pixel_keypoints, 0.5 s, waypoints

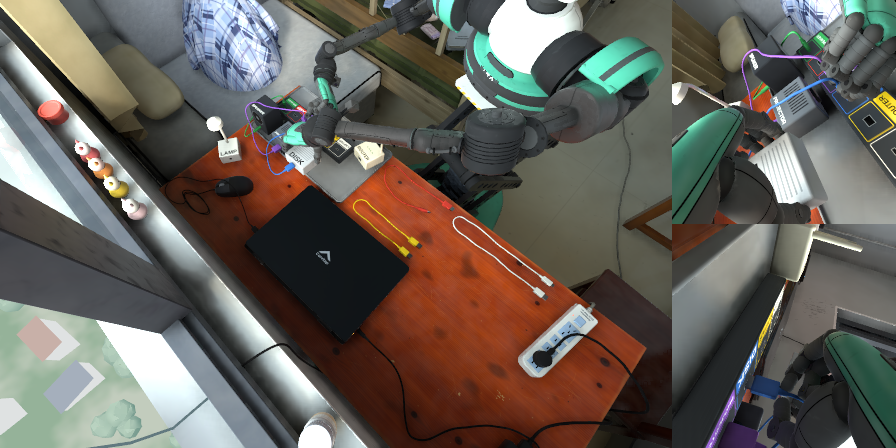R -73 -293 1021, -62 77 13, 70 62 -35, 0, tips 18 34 106, 19 55 107, 7 44 71, -10 40 63, -21 39 56. L -79 -201 942, 2 43 90, 70 63 -32, 69, tips 14 -10 124, 21 -93 125, 4 -94 125, -12 -94 122, -28 -89 109. Base. Camera 878, -3 -41 -91

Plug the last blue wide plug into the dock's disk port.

R499307504474354502476357505t502517491i503486493m500500494r500500496l500501496 L466346499480402502463380496t505441476i499536496m500520497r501509500l500500500 B500500500
